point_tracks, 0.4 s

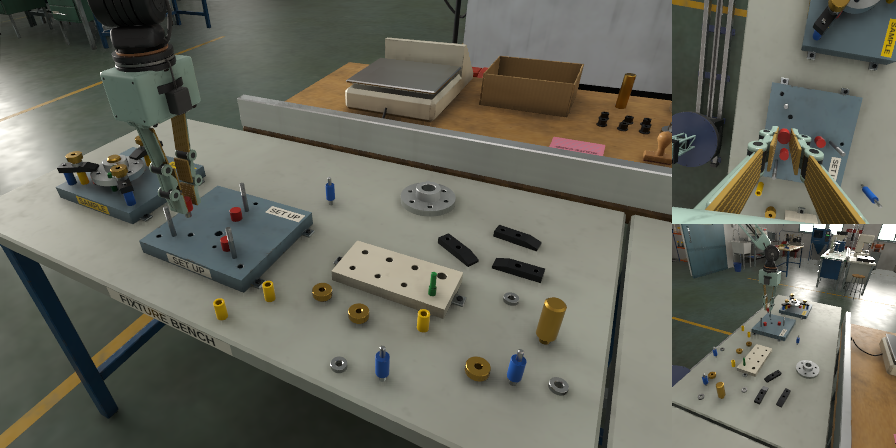R -281 -51 860, 5 82 56, 47 -52 71, 22. Base. Camera 579, -5 -81 -58
0: (165.6, 134.6, 0.792)
1: (174.3, 200.9, 0.845)
2: (190.5, 189.9, 0.875)
base: (0.000, 0.000, 0.000)

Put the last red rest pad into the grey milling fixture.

0: (167.2, 154.2, 0.835)
1: (177.4, 214.3, 0.893)
2: (188.3, 205.3, 0.917)
